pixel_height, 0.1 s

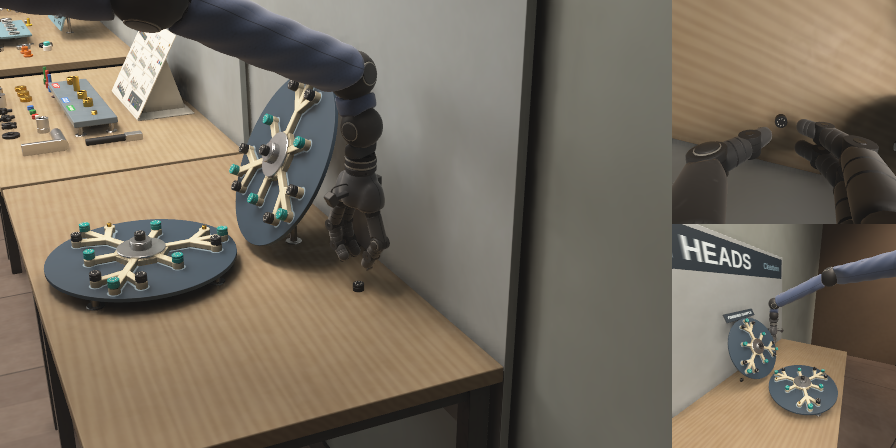R 30 743 1623, -3 100 8, -64 -8 76, 30, tips 0 -27 177, 15 25 178, -15 26 178. Base. Camera 822, -1 39 92, 100 2 0

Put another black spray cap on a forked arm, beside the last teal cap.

R358259066494502499499t500500500i500501500m500500500 B500500500
